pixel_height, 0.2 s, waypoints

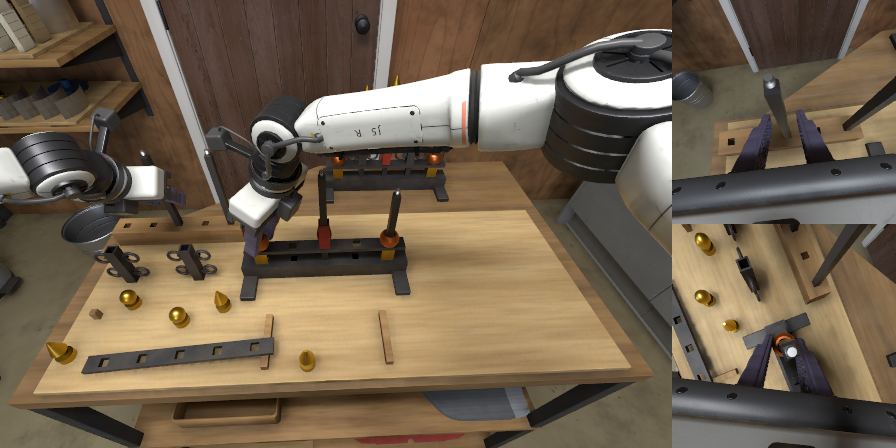R -139 426 371, -30 94 16, 46 0 89, 34. L -336 411 467, -3 77 64, 100 0 5, 38. Base. Head -3 46. Camera 531, 0 72 70, 100 0 0

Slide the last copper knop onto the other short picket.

R259240104500500500513 L167198120500500500462 B500500500 E501500
